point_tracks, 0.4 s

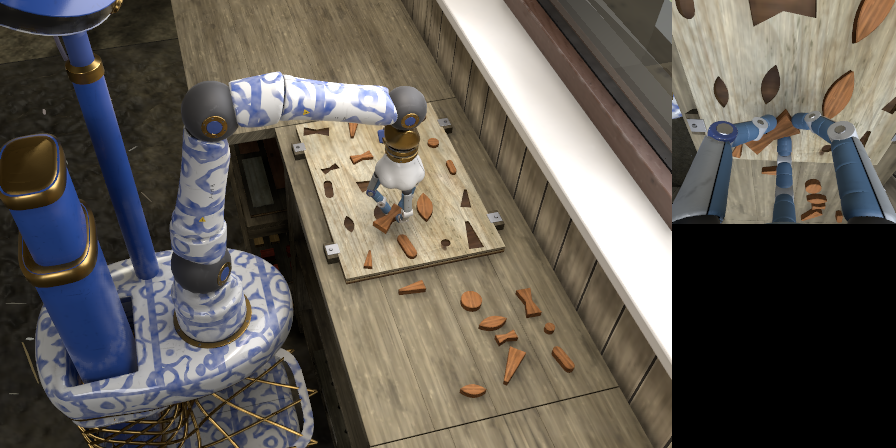R 118 -29 1466, 0 67 74, 98 16 -15, 21, tips 0 -18 145, 17 9 147, -15 10 147. Base. Camera 1943, 0 -66 -75
0: (399.3, 163.3, 1.377)
1: (385.1, 206.6, 1.469)
2: (406.2, 209.8, 1.463)
3: (0.000, -0.018, 0.145)
4: (0.017, 0.009, 0.147)
5: (-0.015, 0.010, 0.147)
base: (0.000, 0.000, 0.000)

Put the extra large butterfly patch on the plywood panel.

0: (388.2, 131.5, 1.440)
1: (379.4, 173.9, 1.535)
2: (391.2, 178.2, 1.526)
3: (0.000, -0.011, 0.142)
4: (0.013, 0.007, 0.145)
5: (-0.006, 0.001, 0.141)
